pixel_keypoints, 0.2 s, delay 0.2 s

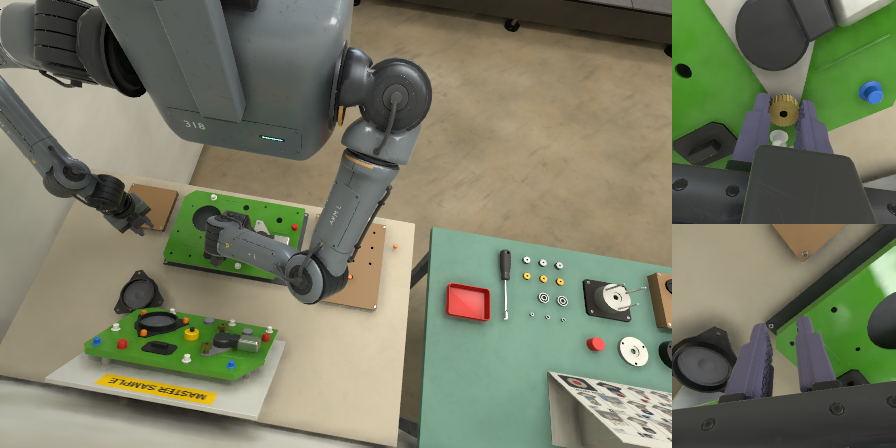R -555 9 1052, -5 40 91, 64 -69 34, 24. L -268 88 1109, -5 40 91, 65 71 -27, 25. Base. Camera 1135, 5 -40 -92

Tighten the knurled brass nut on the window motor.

R288476500 L404520500414545504409539497 B500500500
